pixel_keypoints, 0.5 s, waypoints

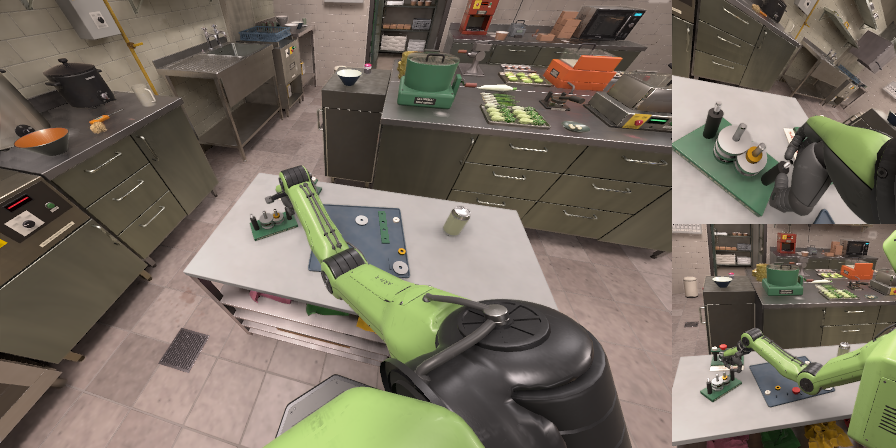R -172 -55 808, 2 65 76, -49 -66 57, 12, tips 18 27 106, 18 66 107, 6 44 74, -10 40 66. Head -28 49. Camera 633, 0 -66 -75

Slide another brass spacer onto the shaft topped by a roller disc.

R465444431470492431467479443t499496500i499505500m500500500r500500499
